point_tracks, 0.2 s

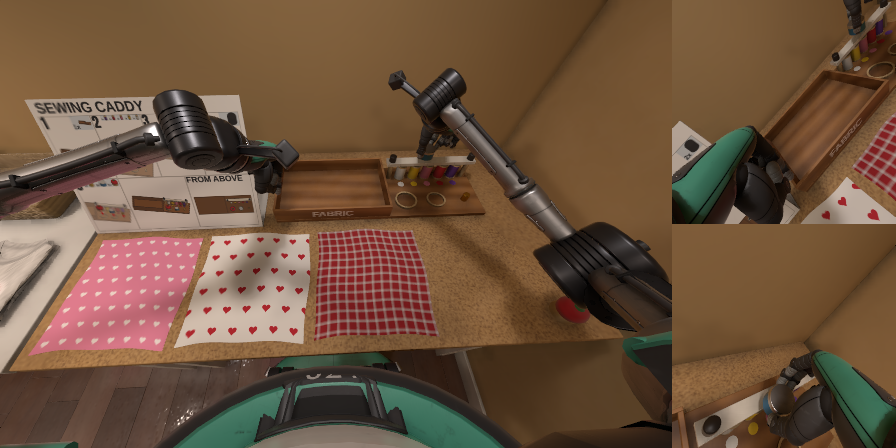R 237 -193 579, -1 45 89, 76 -58 30, 34, tips 15 22 124, 23 72 125, 6 71 125, -10 43 56, -22 42 51. L -123 -71 463, -1 57 82, -23 80 -56, 0, tips 21 -44 80, 17 -48 125, 6 -44 74, -10 -40 66, -22 -39 60. Base. Camera 1294, 0 -57 -82
0: (447.8, 105.9, 0.472)
1: (419.8, 153.5, 0.571)
2: (433.1, 143.4, 0.587)
3: (0.015, 0.022, 0.124)
4: (0.023, 0.072, 0.125)
5: (0.006, 0.071, 0.125)
6: (-0.010, 0.043, 0.056)
7: (-0.022, 0.042, 0.051)
10: (259.5, 137.4, 0.364)
11: (273.4, 192.2, 0.457)
12: (277.1, 185.3, 0.468)
13: (0.021, -0.044, 0.080)
14: (0.017, -0.048, 0.125)
15: (0.006, -0.044, 0.074)
16: (-0.010, -0.040, 0.066)
17: (-0.022, -0.039, 0.060)
base: (0.000, 0.000, 0.000)

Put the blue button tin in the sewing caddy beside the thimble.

0: (459.5, 113.9, 0.457)
1: (430.6, 160.0, 0.558)
2: (440.4, 152.4, 0.570)
3: (0.016, 0.033, 0.122)
4: (0.023, 0.067, 0.125)
5: (0.006, 0.066, 0.124)
6: (-0.010, 0.042, 0.056)
7: (-0.021, 0.041, 0.051)
14: (0.017, -0.048, 0.124)
16: (-0.010, -0.040, 0.067)
17: (-0.022, -0.038, 0.060)
